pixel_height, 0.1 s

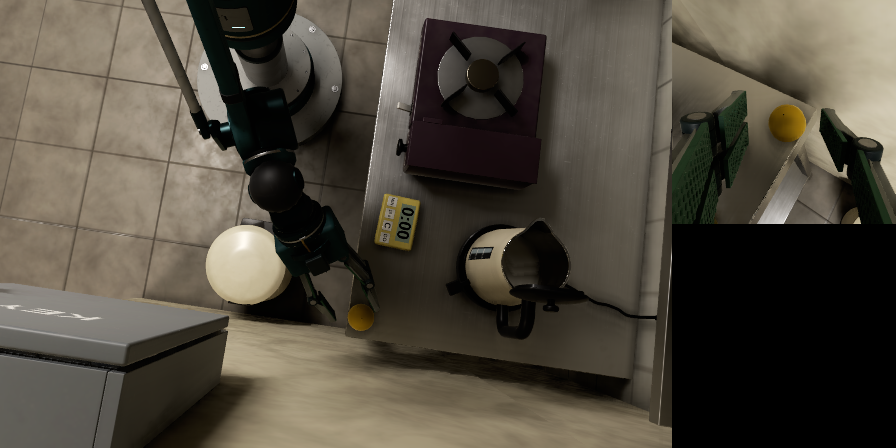R 29 1040 -30, 40 68 -61, -91 18 -38, 75. Camera 1136, 0 99 11, 100 0 0

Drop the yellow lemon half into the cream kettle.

R350303090501500501500
